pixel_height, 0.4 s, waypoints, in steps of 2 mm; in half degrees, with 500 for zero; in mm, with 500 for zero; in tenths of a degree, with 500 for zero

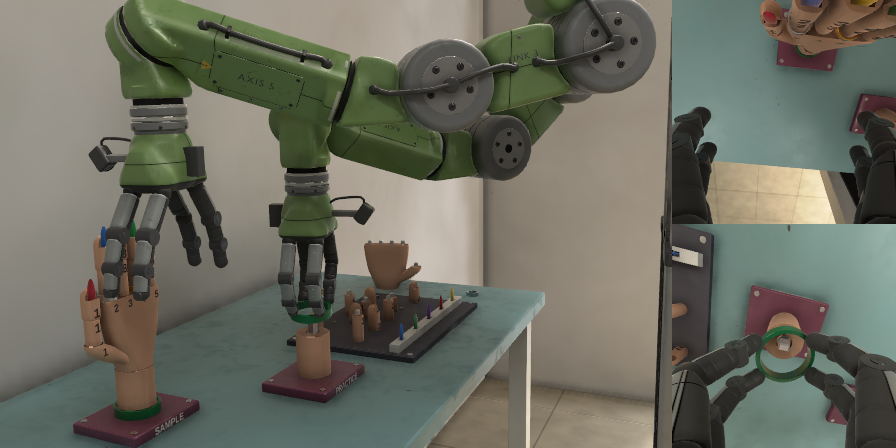R -43 267 973, 0 100 0, -22 0 -98, 37, tips 19 -26 146, 18 27 146, -18 27 146, -18 -27 146. L -187 174 780, 0 100 0, 39 0 92, 126, tips 18 74 147, 18 -74 147, -18 -74 147, -18 74 147. Base. Camera 1185, -1 16 99, 100 3 0

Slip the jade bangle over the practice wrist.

R311305455488500502485t500511497i500482494m500483495r500517495 L169269505500500500500 B500500500
